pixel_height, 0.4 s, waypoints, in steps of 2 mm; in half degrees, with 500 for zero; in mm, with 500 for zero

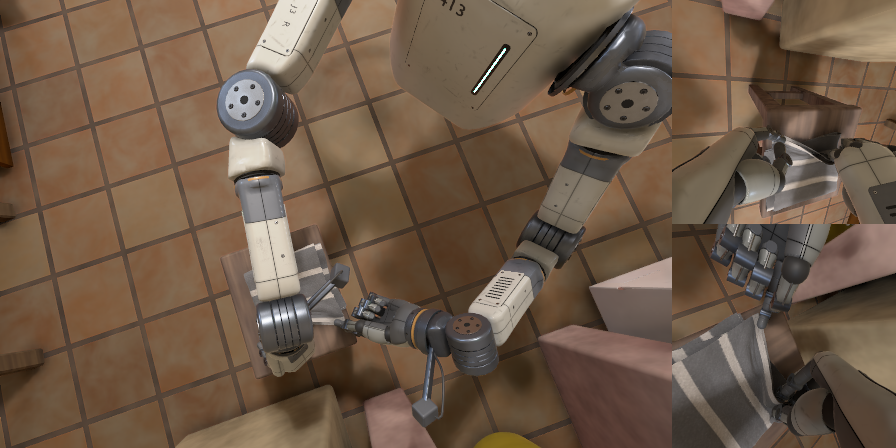R -109 640 -79, -54 82 20, 47 48 -74, 0, tips 15 42 125, 22 53 127, 2 47 126, -13 47 121, -28 49 110. L -1 610 -49, -91 19 38, -9 -96 27, 0, tips 33 -78 95, 29 -110 121, 5 -40 64, -10 -38 59, -22 -38 54. Camera 977, -1 99 16, 100 1 0

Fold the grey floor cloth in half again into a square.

R278324169t504532484i497479490m502491495r500500500l500500500 L339309184501500499500t500500500i497491496m500500500r500501500l500500500
